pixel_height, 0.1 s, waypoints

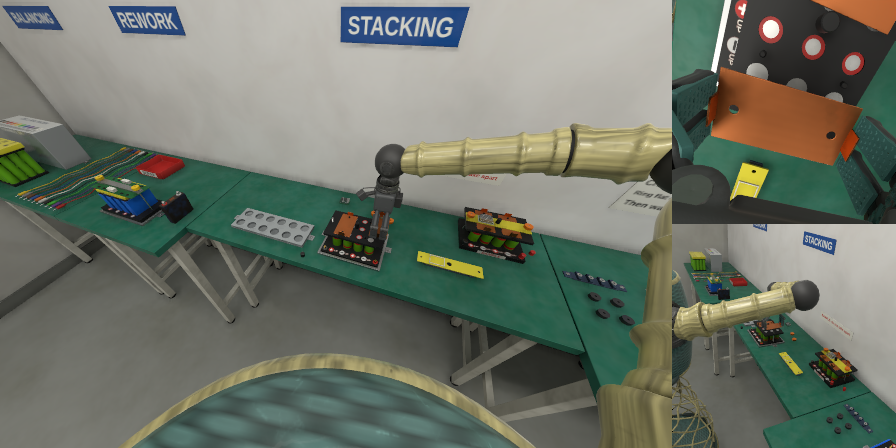R 147 522 529, 1 100 0, 27 0 96, 107. Camera 644, 0 70 71, 100 0 0

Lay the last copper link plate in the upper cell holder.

R368225099501508501493
